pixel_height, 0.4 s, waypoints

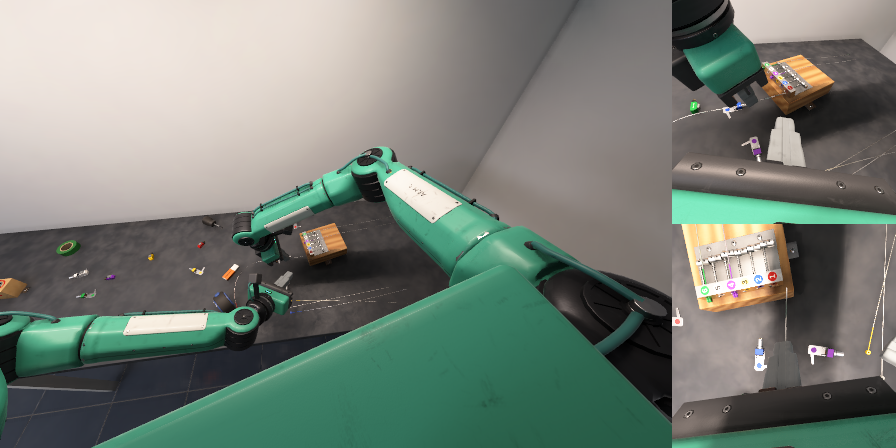R -173 680 391, 32 94 12, 35 0 -94, 0. L -145 640 301, 31 47 83, 93 0 -36, 0. Base. Head -22 51. Camera 754, 0 78 62, 100 0 0

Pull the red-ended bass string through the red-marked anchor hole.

R287259058500501500500 L287275114500500500500 B500500500 E502499
